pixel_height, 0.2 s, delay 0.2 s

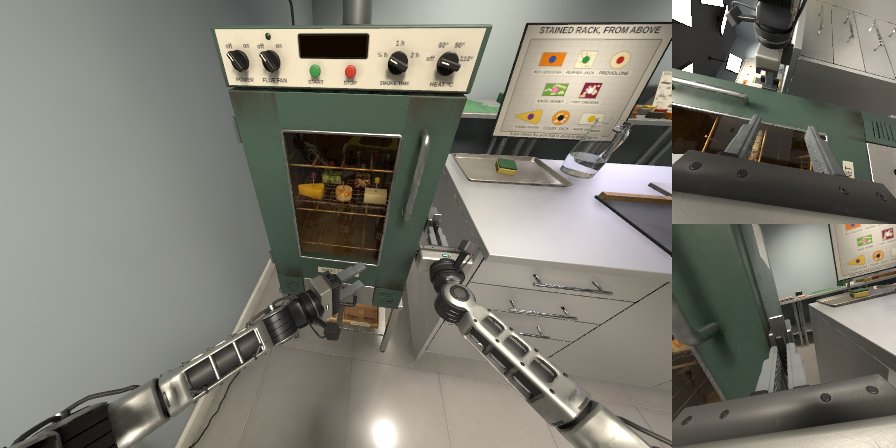R 264 403 445, 15 0 99, 99 0 -15, 10. L 56 452 337, 82 0 57, 0 100 0, 60. Base. Head 0 40. Camera 455, 0 64 77, 100 0 0

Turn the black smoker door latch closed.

R433232052497499476490 L358276003 B500500500 E500500
